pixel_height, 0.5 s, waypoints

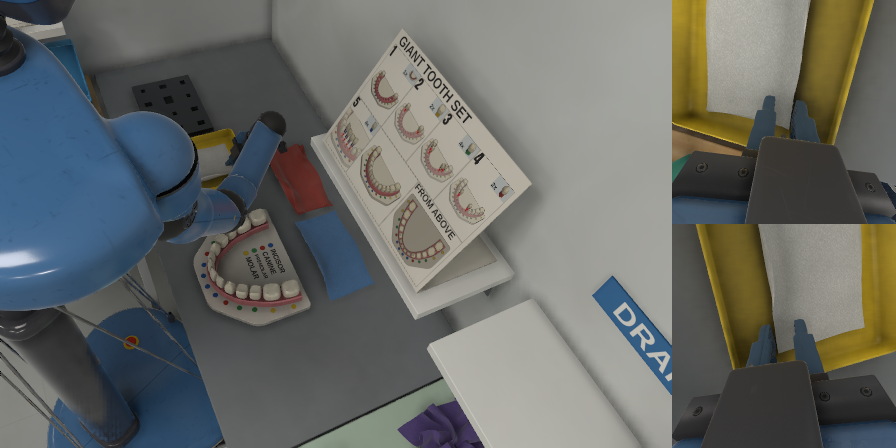R -163 1223 1044, -48 88 8, -41 -31 86, 24. L -352 1222 952, 20 89 42, 42 31 -85, 21. Base. Camera 1252, 9 81 58, 99 -10 0

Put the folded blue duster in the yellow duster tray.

R231156080509507497500 L156175081504505502503
